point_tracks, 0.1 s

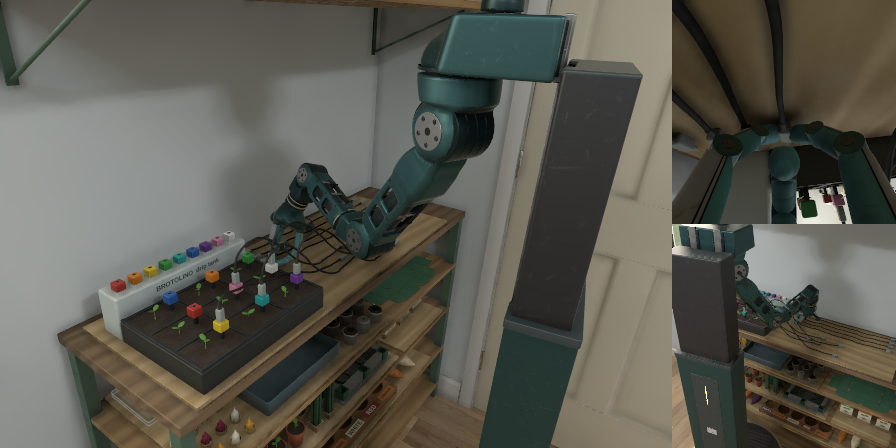R -162 94 1249, -32 94 -12, 40 2 -91, 15, tips 0 -12 154, 13 7 150, 18 -11 99. Base. Camera 1476, 3 -91 -41
0: (288.8, 216.0, 1.264)
1: (272.0, 257.9, 1.265)
2: (275.8, 259.1, 1.233)
3: (0.000, -0.012, 0.154)
4: (0.013, 0.007, 0.150)
5: (0.018, -0.011, 0.099)
base: (0.000, 0.000, 0.000)

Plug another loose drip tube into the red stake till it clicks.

0: (287.1, 208.9, 1.224)
1: (270.3, 251.3, 1.236)
2: (272.6, 253.2, 1.218)
3: (0.000, 0.006, 0.144)
4: (-0.010, -0.006, 0.134)
5: (0.019, -0.010, 0.099)
